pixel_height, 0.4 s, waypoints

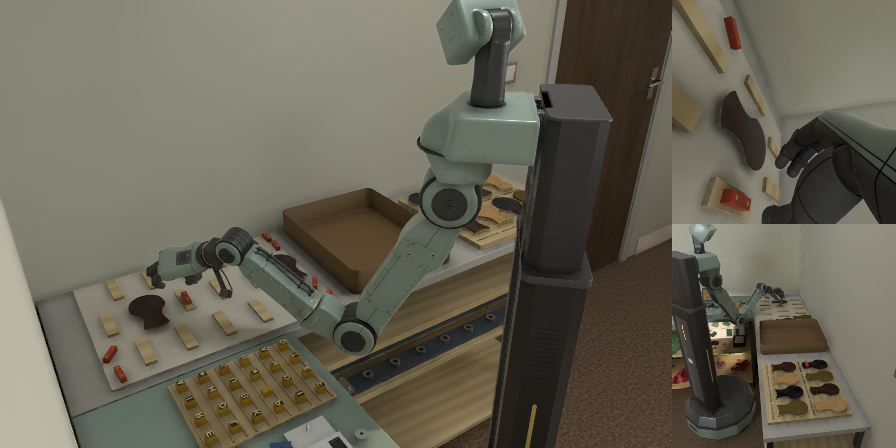R -428 801 1267, -29 72 63, -96 -19 -21, 48, tips 19 23 149, 31 90 150, 8 90 150, -13 49 79. Base. Camera 879, -1 45 89, 100 2 0

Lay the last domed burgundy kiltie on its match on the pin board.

R156280084477525488533t500482500i500517500m500517500r500500500 B500500500
